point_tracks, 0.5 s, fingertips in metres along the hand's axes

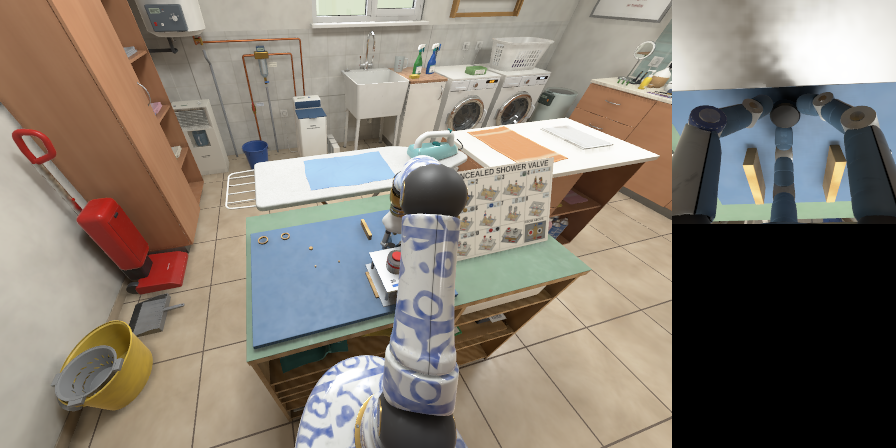R 194 71 870, 0 74 68, -95 -21 23, 26, tips 0 -20 147, 19 11 147, -18 10 147. Base. Camera 685, 0 -73 -68
0: (396.7, 217.6, 0.789)
1: (397.5, 245.1, 0.865)
2: (384.3, 242.0, 0.876)
3 thumb: (0.000, -0.020, 0.147)
4 index: (0.019, 0.011, 0.147)
5 middle: (-0.018, 0.010, 0.147)
base: (0.000, 0.000, 0.000)

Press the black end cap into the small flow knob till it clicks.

0: (396.7, 217.6, 0.789)
1: (395.0, 244.5, 0.867)
2: (386.7, 242.6, 0.874)
3 thumb: (0.000, -0.015, 0.145)
4 index: (0.013, 0.008, 0.144)
5 middle: (-0.011, 0.007, 0.144)
